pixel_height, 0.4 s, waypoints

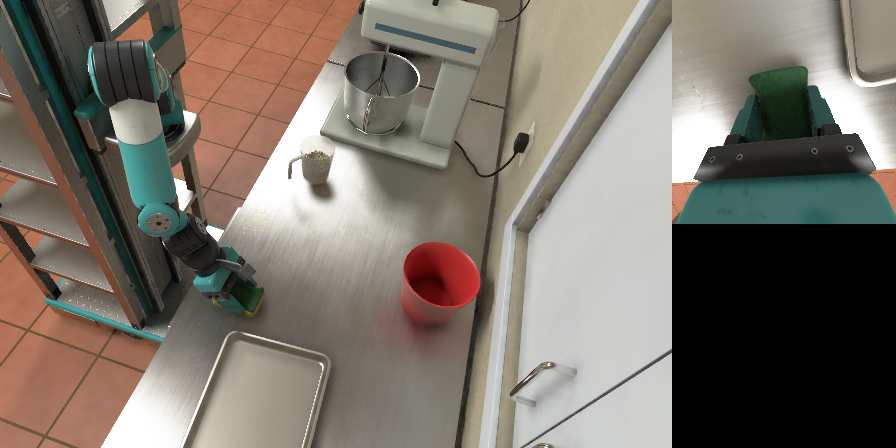R -116 915 516, 53 83 -17, -31 0 -95, 53. Camera 942, 7 78 62, 100 -9 0

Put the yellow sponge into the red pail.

R257287071499497500498
